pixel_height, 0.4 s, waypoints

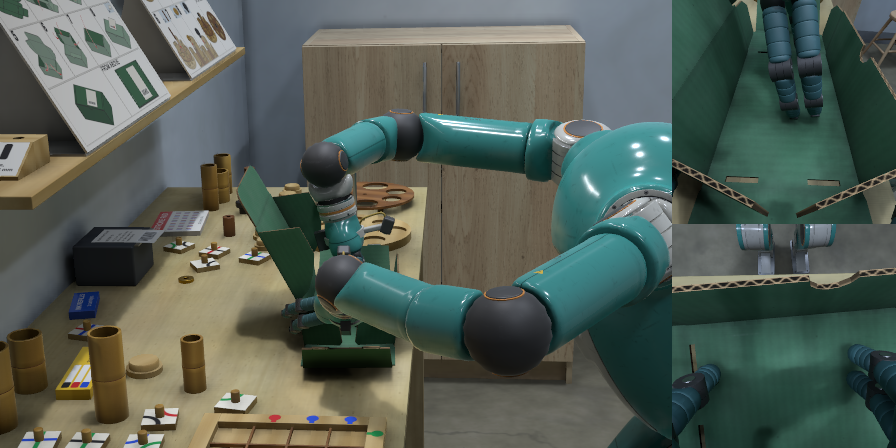R 28 615 1593, 24 97 -5, -8 -3 -100, 101, tips 0 -60 145, 12 58 147, -12 58 147. L 2 601 1478, 3 57 82, 100 1 -4, 126, tips 0 88 137, 12 -94 134, -12 -82 141. Base. Camera 635, -1 29 96, 100 3 0

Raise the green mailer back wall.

R363308008499500499485t500512501i500500500m500489502 L348321033500500500500t500498501i500501501m500500500 B500500500
